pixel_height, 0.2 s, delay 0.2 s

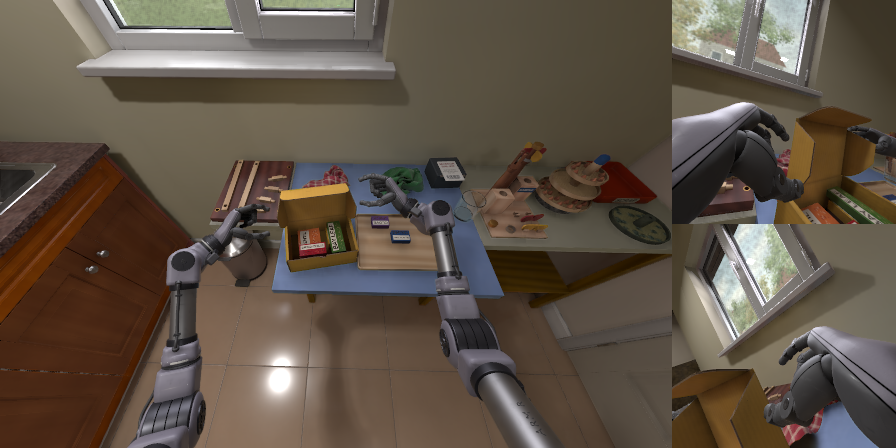R 87 518 504, -97 22 10, 0 -42 91, 38, tips 15 10 124, 24 83 125, 5 44 74, -11 40 66, -27 37 59. L -214 542 403, 83 43 35, 7 54 -84, 38, tips 15 -10 124, 24 -83 126, 5 -43 74, -11 -40 66, -27 -37 60. Base. Head -6 54. Camera 718, 0 81 59, 100 0 0

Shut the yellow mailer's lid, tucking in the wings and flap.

R362190200500500500501t500500500i500500500m500500499r500500500l500501500 L265202200491492468501t500500500i500500500m500500499r500500500l500500500 B500500500
